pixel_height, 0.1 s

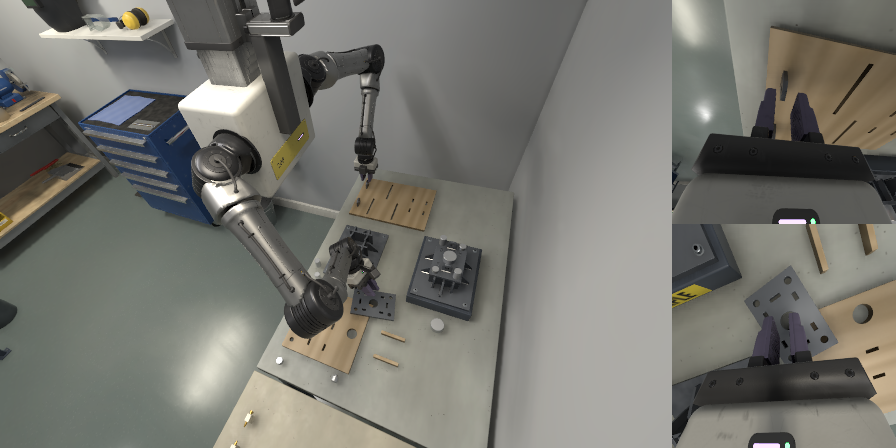R -4 940 486, 44 80 -40, -58 -8 -81, 16. L 18 960 1069, 0 100 0, 92 0 -40, 22. Base. Camera 1022, -10 76 64, 99 13 0

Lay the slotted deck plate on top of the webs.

R373293073495483494500 L366176061
